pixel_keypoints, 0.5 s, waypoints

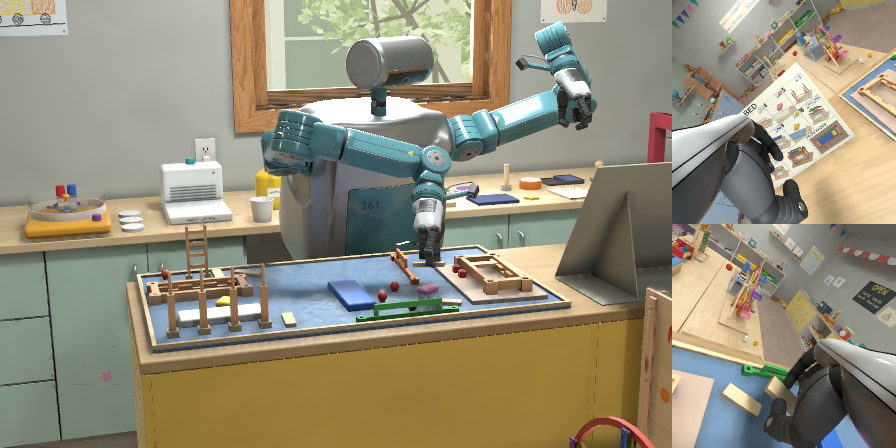R 186 86 1809, 4 100 5, -28 6 -96, 7, tips 18 31 107, 18 62 108, 6 44 63. L 529 -209 2095, 1 97 24, -39 -21 89, 17, tips 17 -24 106, 17 -70 107, 6 -44 75. Base. Camera 591, -1 -97 -24

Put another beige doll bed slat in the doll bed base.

R641468529648557523651557527t500507497i501492496m500500500 L736279500728358501740361499t500500500i500500500m500500500 B500500500
